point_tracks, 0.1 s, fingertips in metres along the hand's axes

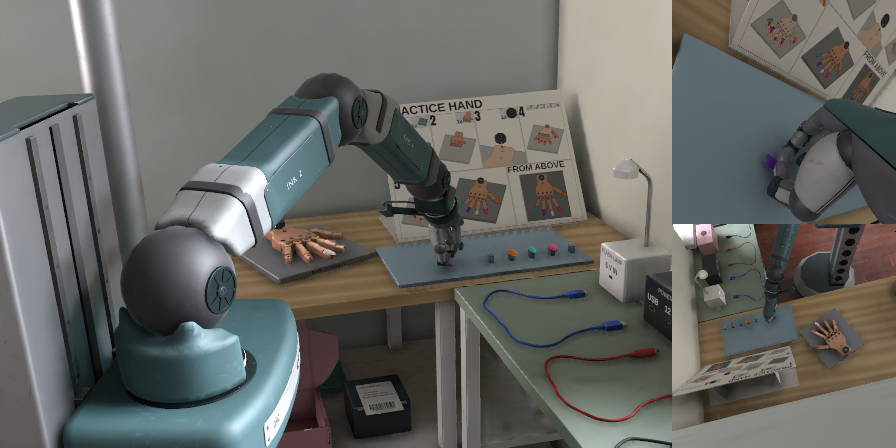R 213 78 1524, 11 94 32, 44 -34 83, 0, tips 17 39 106, 19 50 107, 7 43 71. Base. Camera 591, -6 -94 -32
0: (442.6, 204.0, 1.485)
1: (445.4, 265.9, 1.516)
2: (448.7, 261.9, 1.532)
3 thumb: (0.017, 0.039, 0.106)
4 index: (0.019, 0.050, 0.107)
5 middle: (0.007, 0.043, 0.071)
base: (0.000, 0.000, 0.000)

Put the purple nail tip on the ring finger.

0: (442.6, 204.7, 1.485)
1: (445.4, 266.7, 1.515)
2: (448.8, 262.6, 1.532)
3 thumb: (0.018, 0.040, 0.106)
4 index: (0.019, 0.049, 0.107)
